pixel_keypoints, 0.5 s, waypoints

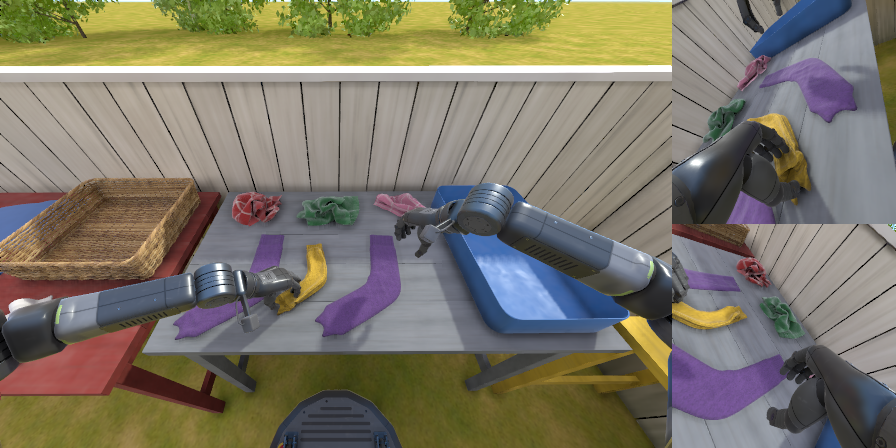R 192 52 587, 0 70 71, -50 -62 61, 50, tips 15 14 125, 21 80 125, 4 79 125, -13 80 122, -27 82 109. L -139 208 620, 5 67 74, -77 50 -40, 42, tips 15 -18 125, 21 -75 126, 4 -76 126, -13 -76 122, -27 -78 109. Base. Head 0 43. Camera 1386, 0 -70 -71

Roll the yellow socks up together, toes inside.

R584477500583544496562514504t500500500m500500500l500500500 L439580506441621508458603502t500498499i500504499m500502499r500503500l500504500 B500500500
